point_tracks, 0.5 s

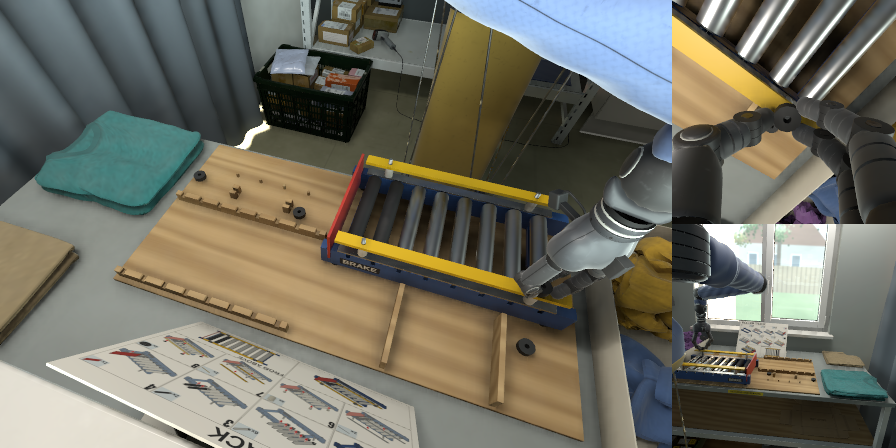R 345 102 565, 1 58 82, 96 -23 15, 20, tips 0 -21 176, 15 22 178, -15 20 178. Base. Camera 653, 0 -59 -81
0: (585.9, 246.8, 0.467)
1: (532.7, 287.7, 0.562)
2: (553.5, 281.5, 0.568)
3: (0.000, -0.021, 0.176)
4: (0.015, 0.022, 0.178)
5: (-0.015, 0.020, 0.178)
base: (0.000, 0.000, 0.000)

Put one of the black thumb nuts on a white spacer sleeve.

0: (584.2, 244.6, 0.469)
1: (535.3, 279.6, 0.570)
2: (550.3, 287.9, 0.561)
3: (0.000, -0.018, 0.175)
4: (0.015, 0.016, 0.177)
5: (-0.015, 0.016, 0.177)
